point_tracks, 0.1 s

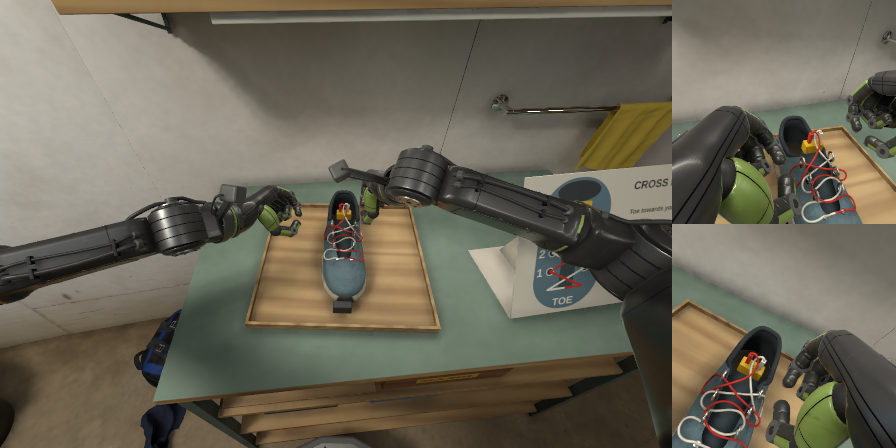R 57 -24 587, -20 62 76, 2 -77 63, 5, tips 18 33 106, 18 62 108, 7 43 74, -10 40 66, -21 39 59. L -70 -5 558, 72 41 56, -1 82 -58, 2, tips 18 -35 107, 18 -60 108, 6 -44 74, -10 -40 66, -21 -39 59. Base. Camera 573, 0 -71 -71
0: (380.7, 167.6, 0.496)
1: (362.4, 216.1, 0.579)
2: (361.9, 207.2, 0.595)
3: (0.018, 0.033, 0.106)
4: (0.018, 0.062, 0.108)
5: (0.007, 0.043, 0.074)
6: (-0.010, 0.040, 0.066)
7: (-0.021, 0.039, 0.059)
10: (245.7, 192.1, 0.490)
11: (299.5, 225.1, 0.551)
12: (300.4, 215.9, 0.564)
13: (0.018, -0.035, 0.107)
14: (0.018, -0.060, 0.108)
15: (0.006, -0.044, 0.074)
16: (-0.010, -0.040, 0.066)
17: (-0.021, -0.039, 0.059)
base: (0.000, 0.000, 0.000)

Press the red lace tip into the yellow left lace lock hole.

0: (397.6, 174.1, 0.492)
1: (368.0, 219.8, 0.573)
2: (367.3, 210.5, 0.588)
3: (0.018, 0.032, 0.107)
5: (0.006, 0.044, 0.075)
10: (245.9, 192.2, 0.490)
11: (299.6, 225.2, 0.551)
12: (300.6, 215.9, 0.564)
14: (0.018, -0.061, 0.108)
17: (-0.021, -0.039, 0.060)
